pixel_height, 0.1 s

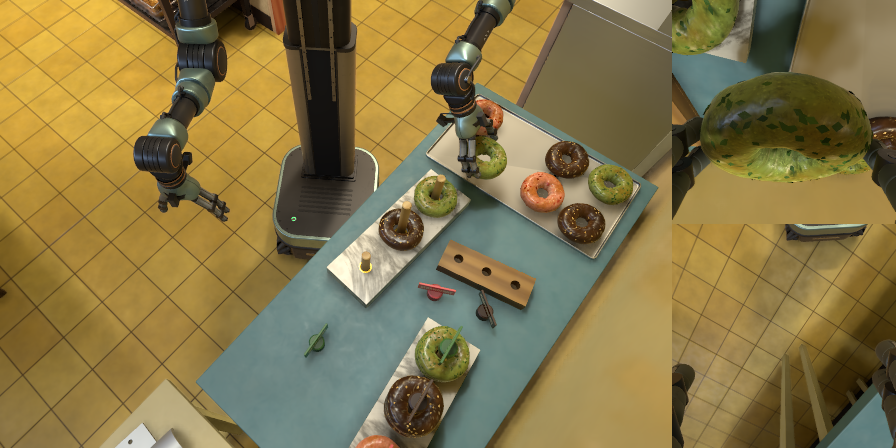R -367 1006 529, 0 100 0, 99 0 -10, 126, tips 0 -75 146, 12 74 147, -12 74 147. L 339 1021 684, 46 84 -28, 53 0 85, 109, tips 0 65 146, 12 -62 147, -12 -61 147. Base. Camera 1190, -3 90 44, 100 3 0

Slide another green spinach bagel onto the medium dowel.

R193209184500500500500 L469154196500510500485t500495501i500504501m500502500 B500500500
